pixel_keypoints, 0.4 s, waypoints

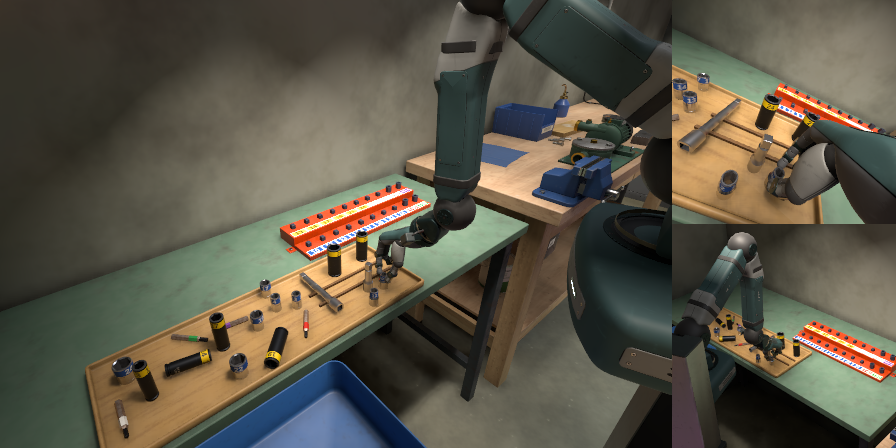R 111 113 828, -22 91 36, -45 -42 78, 8, tips 15 31 124, 16 64 125, 6 43 75. Base. Camera 554, -3 -87 -49

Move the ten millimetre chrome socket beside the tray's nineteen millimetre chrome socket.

R561502500549576503545568497t500505499i500495499m500500499
